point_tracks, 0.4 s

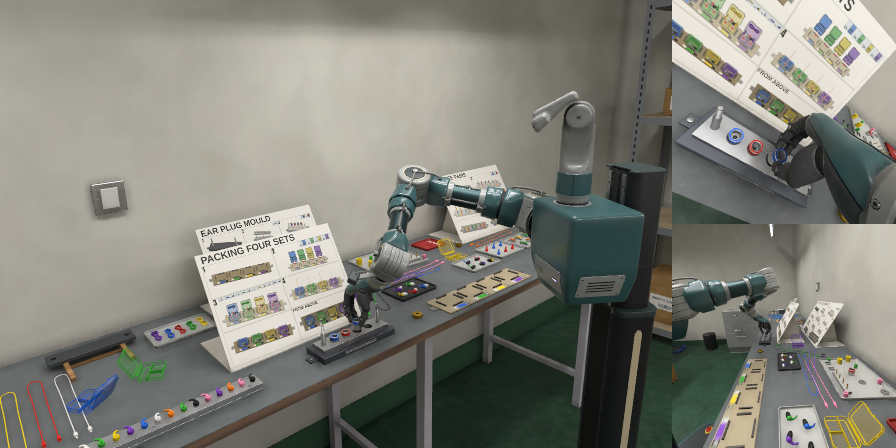R 57 253 1308, -1 96 29, -60 -23 77, 16, tips 16 31 124, 24 62 125, 6 61 125, -10 43 55, -22 42 51. Base. Camera 668, -5 -96 -27
0: (357.3, 276.4, 1.273)
1: (360.8, 320.9, 1.294)
2: (352.3, 315.8, 1.321)
3: (0.016, 0.031, 0.124)
4: (0.024, 0.062, 0.125)
5: (0.006, 0.061, 0.125)
6: (-0.010, 0.043, 0.055)
7: (-0.022, 0.042, 0.051)
base: (0.000, 0.000, 0.000)

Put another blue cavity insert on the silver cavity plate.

0: (357.1, 279.8, 1.276)
1: (358.8, 323.1, 1.303)
2: (353.8, 320.0, 1.319)
3: (0.017, 0.047, 0.119)
4: (0.023, 0.055, 0.122)
5: (0.005, 0.054, 0.122)
6: (-0.010, 0.044, 0.055)
